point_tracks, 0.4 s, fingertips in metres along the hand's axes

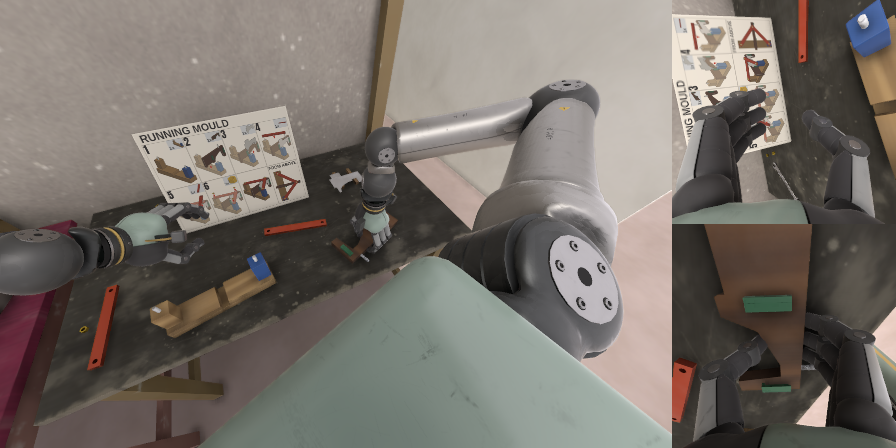R 96 45 686, 0 61 79, 73 54 -42, 37, tips 0 -27 143, 23 28 146, 0 27 146, -23 26 146. L -311 11 493, 21 -14 97, 5 99 14, 42, tips 0 31 145, 23 -29 147, 0 -29 147, -23 -29 147. Base. Camera 588, 0 -62 -79
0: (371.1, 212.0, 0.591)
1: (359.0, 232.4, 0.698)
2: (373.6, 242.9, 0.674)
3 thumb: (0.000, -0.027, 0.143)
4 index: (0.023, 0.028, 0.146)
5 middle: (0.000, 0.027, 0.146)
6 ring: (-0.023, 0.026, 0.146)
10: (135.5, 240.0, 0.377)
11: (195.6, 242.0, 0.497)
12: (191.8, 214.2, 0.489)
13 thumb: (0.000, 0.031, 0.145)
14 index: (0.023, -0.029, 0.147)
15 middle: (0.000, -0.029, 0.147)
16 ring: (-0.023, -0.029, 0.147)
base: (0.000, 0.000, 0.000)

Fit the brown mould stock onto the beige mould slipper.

0: (371.3, 211.2, 0.589)
1: (360.9, 233.1, 0.692)
2: (371.7, 240.8, 0.675)
3 thumb: (0.000, 0.014, 0.121)
4 index: (0.023, 0.001, 0.137)
5 middle: (0.000, 0.002, 0.137)
6 ring: (-0.023, 0.002, 0.138)
10: (137.3, 236.4, 0.374)
11: (196.1, 241.2, 0.495)
12: (193.9, 213.1, 0.488)
